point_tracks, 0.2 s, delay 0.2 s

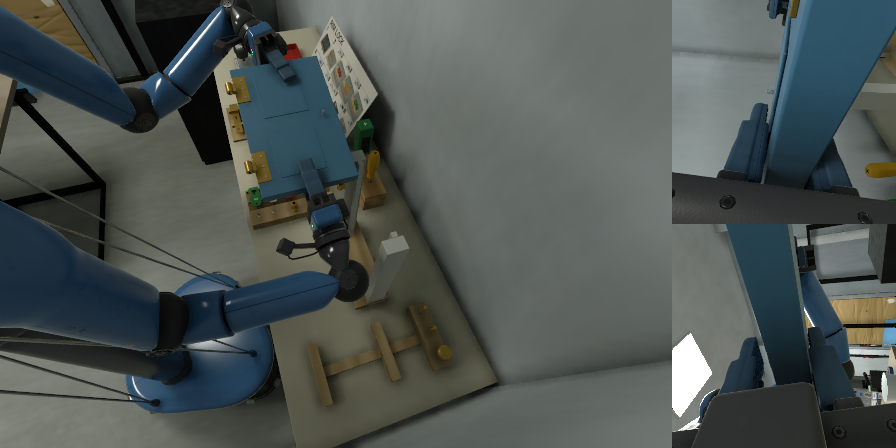R -58 -102 625, -36 -91 21, -11 26 96, 40. L -102 -304 694, 56 80 -22, -9 32 94, 28. Base. Camera 862, 3 -50 -86
0: (326.7, 227.1, 0.600)
1: (305.0, 163.5, 0.596)
2: (304.4, 176.5, 0.654)
10: (258.7, 42.8, 0.720)
11: (287.7, 88.9, 0.716)
12: (286.5, 72.4, 0.671)
base: (0.000, 0.000, 0.000)

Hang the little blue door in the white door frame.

0: (327.6, 231.7, 0.598)
1: (306.0, 163.7, 0.577)
2: (305.0, 183.7, 0.668)
10: (258.4, 42.4, 0.719)
11: (287.0, 83.8, 0.701)
12: (286.4, 76.8, 0.682)
